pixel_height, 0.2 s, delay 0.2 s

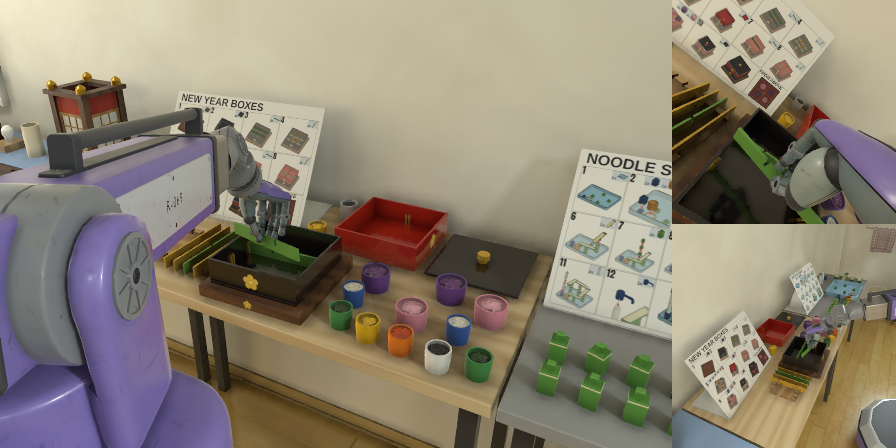R -142 501 951, 0 100 0, 47 0 88, 0, tips 16 39 122, 21 55 121, 4 52 124, -12 48 119, -28 50 106. Base. Camera 619, 0 45 89, 100 0 0

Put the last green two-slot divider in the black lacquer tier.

R263234117499505500501t499512495i500495499m500496498r500498499l500500500
